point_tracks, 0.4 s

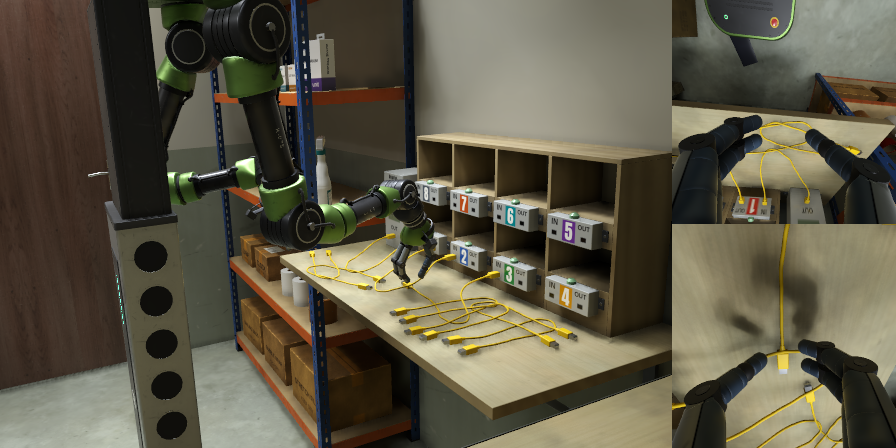R 200 131 1548, -6 94 34, -89 11 -45, 35, tips 0 -27 145, 12 24 147, -12 26 147. L -134 47 1652, 29 90 33, -42 -19 89, 46, tips 0 32 145, 12 -32 146, -12 -31 146. Base. Camera 1402, -5 -97 -23
0: (416.6, 230.2, 1.507)
1: (420.4, 271.8, 1.560)
2: (403.0, 274.8, 1.536)
3: (0.000, -0.027, 0.145)
4: (0.012, 0.024, 0.147)
5: (-0.012, 0.026, 0.147)
10: (272.5, 200.8, 1.612)
11: (282.5, 237.5, 1.682)
12: (290.9, 242.7, 1.623)
13: (0.000, 0.032, 0.145)
14: (0.012, -0.032, 0.146)
15: (-0.012, -0.031, 0.146)
base: (0.000, 0.000, 0.000)

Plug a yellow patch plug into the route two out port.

0: (410.2, 225.2, 1.523)
1: (417.5, 266.7, 1.575)
2: (394.4, 268.8, 1.557)
3: (0.000, -0.032, 0.145)
4: (0.012, 0.031, 0.147)
5: (-0.012, 0.031, 0.147)
10: (272.3, 200.8, 1.612)
11: (282.3, 237.5, 1.682)
12: (290.7, 242.7, 1.623)
13: (0.000, 0.033, 0.145)
